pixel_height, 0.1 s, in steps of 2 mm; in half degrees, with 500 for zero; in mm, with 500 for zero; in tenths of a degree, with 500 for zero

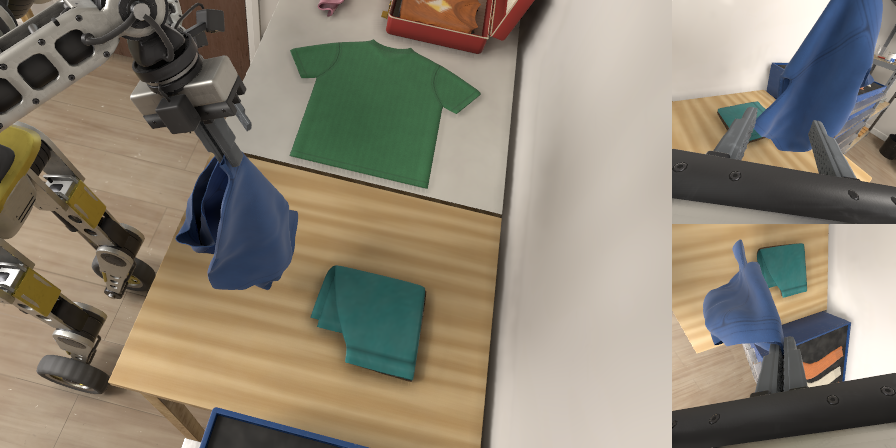R -90 548 407, 39 90 -18, 90 -42 -12, 3. L -130 748 609, 56 14 -82, -82 0 -57, 60. Base. Camera 1836, 7 86 50, 100 -8 0

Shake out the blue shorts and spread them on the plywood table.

R224155643507515501497 L227129544 B500500500
